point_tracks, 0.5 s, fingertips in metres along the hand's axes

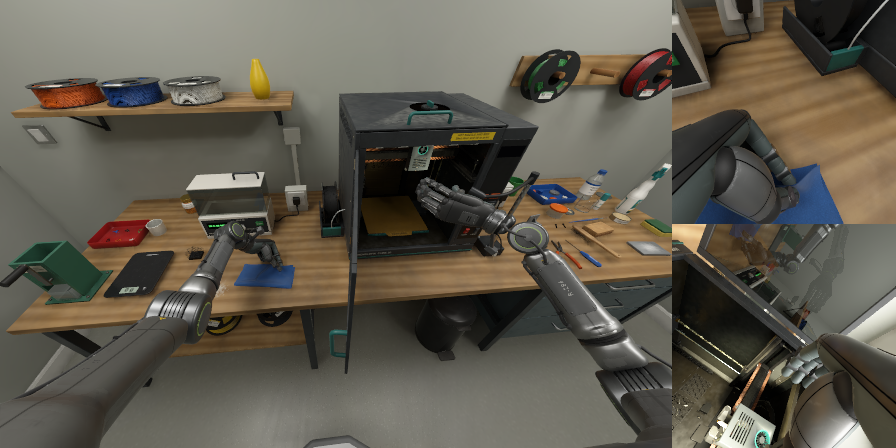R 308 -100 696, -10 -70 71, -99 7 -8, 93, tips 18 0 148, 25 111 149, 5 111 149, -14 111 145, -33 112 128. L -227 169 943, 51 82 25, -6 33 -94, 0, tips 17 -39 148, 21 -54 147, 8 -54 75, -12 -51 66, -26 -50 60. Camera 769, 0 -76 -65
0: (456.3, 216.9, 0.611)
1: (455.3, 188.6, 0.700)
2: (419.3, 190.8, 0.692)
3 thumb: (0.018, 0.000, 0.148)
4 index: (0.025, 0.111, 0.149)
5 middle: (0.005, 0.111, 0.149)
6 ring: (-0.014, 0.111, 0.145)
7 little: (-0.033, 0.112, 0.128)
10: (261.9, 240.7, 0.913)
11: (278.6, 265.5, 0.934)
12: (280.0, 263.1, 0.953)
13 thumb: (0.017, -0.039, 0.148)
14 index: (0.021, -0.054, 0.147)
15 middle: (0.008, -0.054, 0.075)
16 ring: (-0.012, -0.051, 0.066)
17 little: (-0.026, -0.050, 0.060)

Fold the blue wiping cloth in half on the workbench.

0: (456.1, 216.9, 0.611)
1: (455.1, 188.6, 0.700)
2: (419.1, 190.8, 0.691)
6 ring: (-0.014, 0.112, 0.145)
7 little: (-0.032, 0.112, 0.128)
10: (262.8, 239.8, 0.918)
11: (279.4, 264.4, 0.941)
12: (280.8, 261.9, 0.959)
13 thumb: (0.020, -0.059, 0.142)
14 index: (0.024, -0.039, 0.140)
15 middle: (0.008, -0.054, 0.074)
17 little: (-0.026, -0.049, 0.061)
